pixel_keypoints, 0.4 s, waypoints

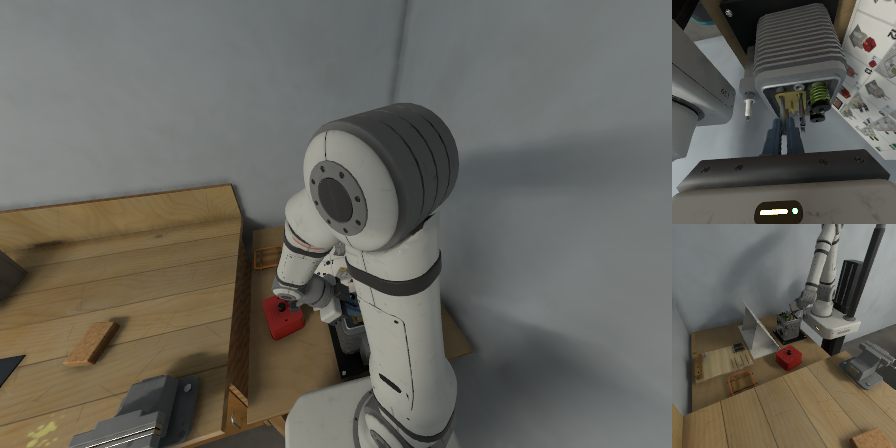R 55 233 611, 69 49 54, -16 -62 77, 7. Base. Camera 785, 0 -77 -64

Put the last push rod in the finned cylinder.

R489614532519638534518629523 B500500500
